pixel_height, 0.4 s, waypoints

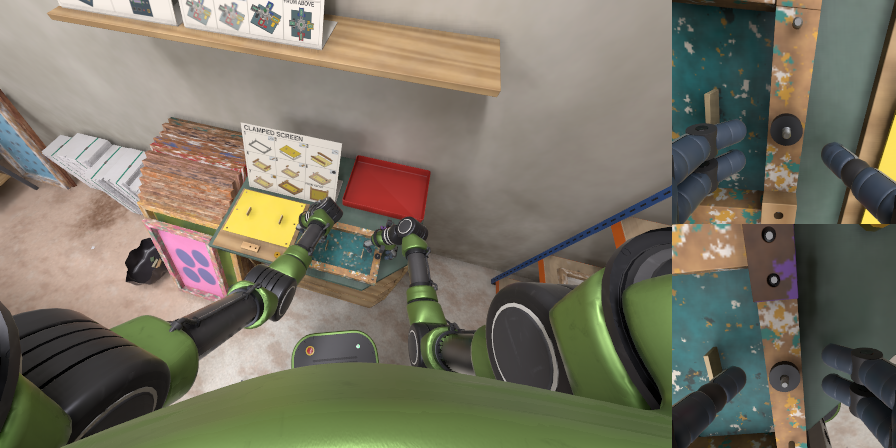R 168 933 371, -1 100 0, 96 0 -27, 52, tips 0 -35 146, 12 34 146, -12 34 146. L -93 932 444, 0 100 0, -96 0 27, 52, tips 0 35 146, 12 -34 147, -12 -34 146. Base. Head -5 62. Camera 987, 0 88 47, 100 0 0

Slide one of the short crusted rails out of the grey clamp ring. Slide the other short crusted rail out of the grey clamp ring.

R378251054500500500501t500500500i500500500m500500500 L312234056500500500499t500500500i500500500m500500500 B500500500
